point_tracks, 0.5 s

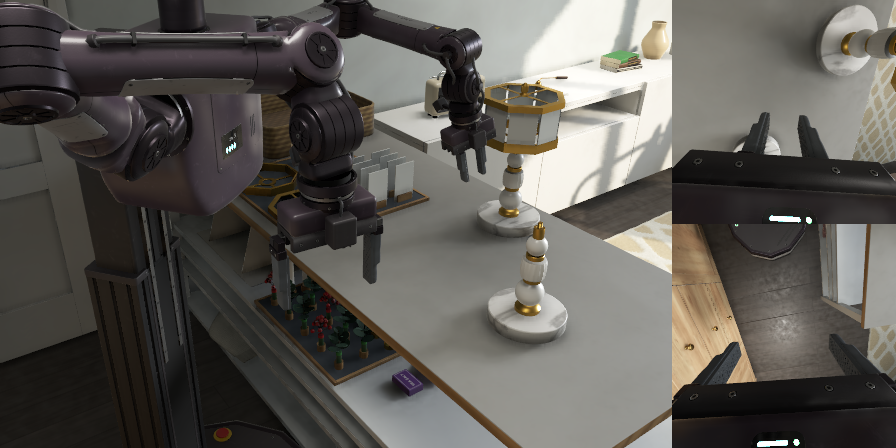R -10 76 848, 0 88 48, 88 -23 41, 110. L 306 -116 1507, 22 82 53, 88 -40 26, 35. Base. Camera 1594, -1 -88 -48
0: (326.1, 198.2, 0.790)
1: (279.7, 298.0, 0.821)
2: (371.7, 270.3, 0.874)
10: (465.7, 122.7, 1.444)
11: (482.3, 166.4, 1.514)
12: (462.0, 175.8, 1.500)
base: (0.000, 0.000, 0.000)

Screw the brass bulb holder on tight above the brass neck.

0: (326.2, 198.0, 0.790)
1: (279.8, 297.8, 0.821)
2: (371.7, 270.2, 0.875)
10: (430.0, 117.0, 1.562)
11: (442.0, 152.7, 1.654)
12: (440.9, 167.6, 1.602)
